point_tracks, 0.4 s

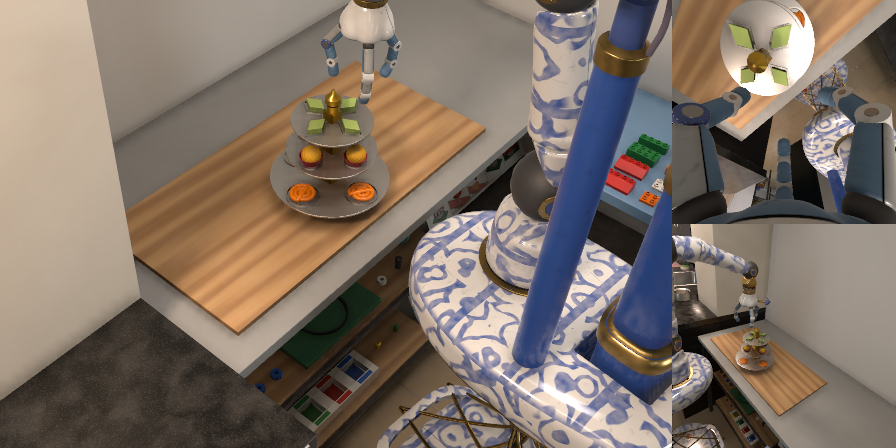R 42 -246 1505, -7 71 70, 90 35 -26, 83, tips 0 -50 147, 43 25 147, -43 25 147. Base. Camera 1188, 4 -71 -71
0: (367.0, 14.5, 1.421)
1: (332.5, 67.7, 1.518)
2: (388.1, 86.4, 1.491)
3: (0.000, -0.050, 0.147)
4: (0.043, 0.025, 0.147)
5: (-0.043, 0.025, 0.147)
base: (0.000, 0.000, 0.000)

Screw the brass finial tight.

0: (405.1, 12.7, 1.363)
1: (366.9, 68.6, 1.460)
2: (426.3, 87.7, 1.432)
4: (0.044, 0.025, 0.147)
5: (-0.044, 0.025, 0.147)
